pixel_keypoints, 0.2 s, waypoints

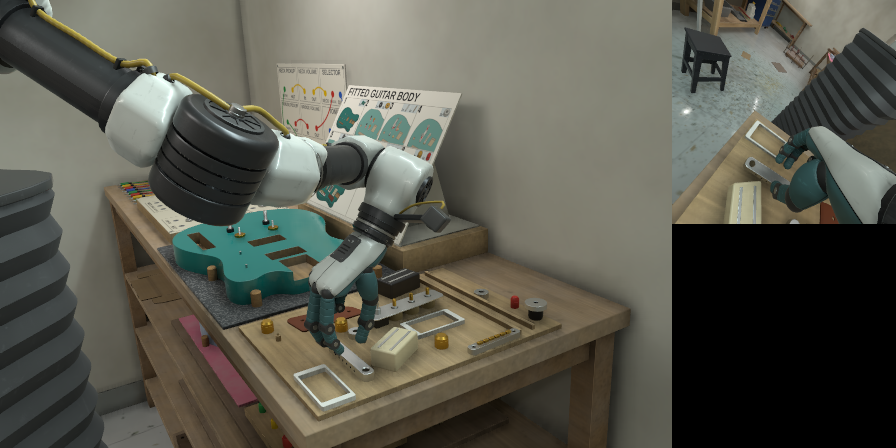R 16 152 804, 7 95 30, -88 20 -42, 23, tips 15 28 124, 24 66 125, 6 66 125, -10 40 66, -21 39 59. Base. Camera 1272, -7 -95 -30

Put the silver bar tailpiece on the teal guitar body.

R505543502524663501499674503t500501500i500500500m500500500r500500500l500500500 B500500500
